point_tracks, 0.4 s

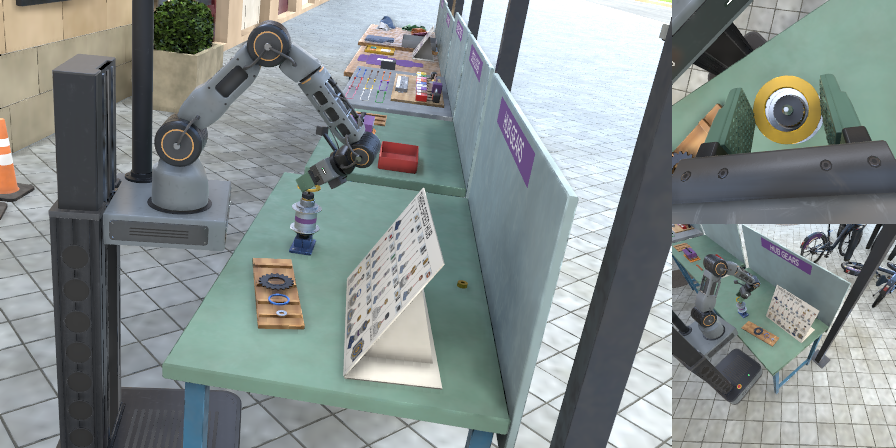R -68 -113 1797, -73 37 58, 51 -27 82, 59. Base. Camera 1617, 11 -92 -37
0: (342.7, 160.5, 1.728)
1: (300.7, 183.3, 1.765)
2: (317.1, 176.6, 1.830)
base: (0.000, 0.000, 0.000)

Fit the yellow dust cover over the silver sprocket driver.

0: (342.0, 164.1, 1.732)
1: (300.8, 186.8, 1.771)
2: (316.2, 180.4, 1.831)
